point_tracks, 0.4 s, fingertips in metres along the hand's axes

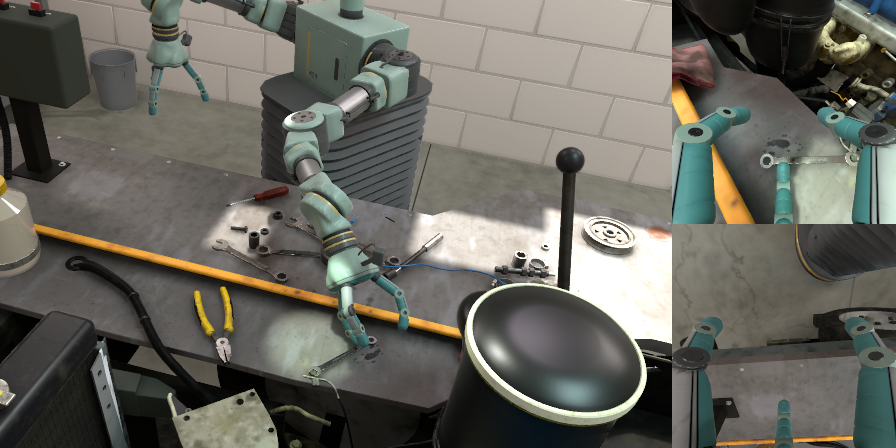R -407 -315 1488, -8 80 60, 65 50 -57, 142, tips 0 -82 147, 71 41 147, -71 41 147. L 65 187 1036, 35 92 -15, -42 2 -91, 87, tips 0 50 146, 44 -25 147, -46 -27 146. Camera 796, 9 -80 -60
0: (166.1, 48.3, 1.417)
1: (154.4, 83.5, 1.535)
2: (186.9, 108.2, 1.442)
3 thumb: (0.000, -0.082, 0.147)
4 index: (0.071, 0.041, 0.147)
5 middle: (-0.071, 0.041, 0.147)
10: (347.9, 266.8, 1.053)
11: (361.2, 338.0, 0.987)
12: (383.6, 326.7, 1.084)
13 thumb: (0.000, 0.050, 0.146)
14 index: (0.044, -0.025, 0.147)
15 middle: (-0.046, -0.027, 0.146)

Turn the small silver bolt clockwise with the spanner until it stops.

0: (166.1, 48.6, 1.416)
1: (154.4, 83.7, 1.534)
2: (186.9, 108.6, 1.441)
10: (355.4, 276.1, 1.052)
11: (370.2, 345.7, 0.986)
12: (390.9, 337.8, 1.068)
13 thumb: (0.000, 0.051, 0.147)
14 index: (0.044, -0.025, 0.146)
15 middle: (-0.038, -0.016, 0.149)
